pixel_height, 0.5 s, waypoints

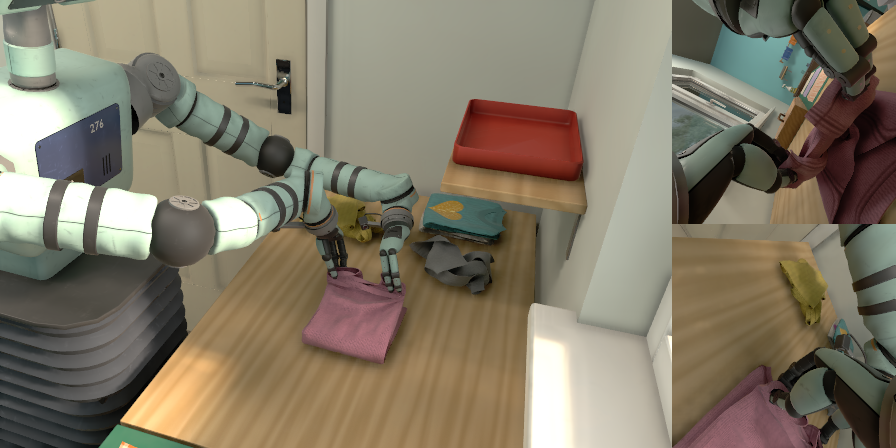R 16 650 888, 19 91 -36, 37 27 89, 1, tips 14 35 103, 17 48 105, 4 48 105. L 126 648 849, 14 85 -51, 26 47 84, 0, tips 11 -34 104, 18 -46 105, 3 -47 106. Base. Camera 723, 1 52 86, 100 -2 0

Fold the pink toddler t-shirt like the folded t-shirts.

R336284037495499499499t503526486i499480491m500490495 L393297038492500500500t504487495i499509497m501507497 B500500500
